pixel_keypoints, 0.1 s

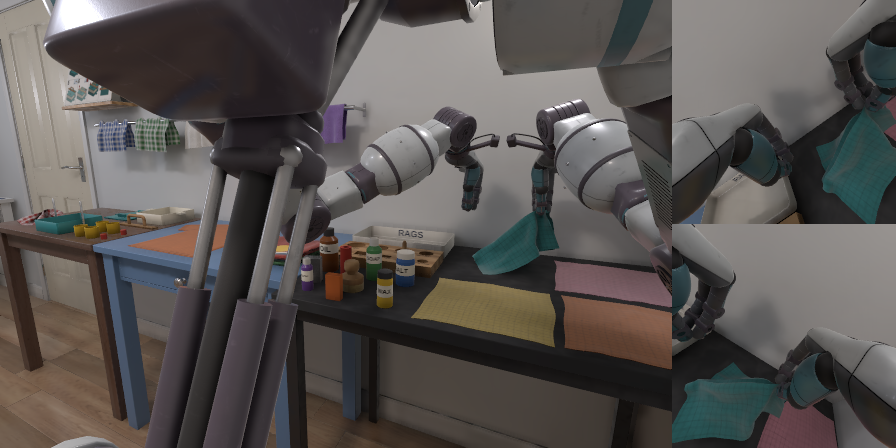R 544 -44 960, 6 96 28, 46 -28 84, 0, tips 22 51 152, 31 68 154, 6 64 153. L 386 -58 1041, 6 96 27, -54 26 -80, 0, tips 20 -49 152, 30 -64 154, 6 -63 154. Base. Camera 1120, -1 -98 -21

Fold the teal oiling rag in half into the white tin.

R708399498703468498703465498t503525489i498482492m500496497 L634399497631464495634461502t501499500i500502499m500500500 B500500500
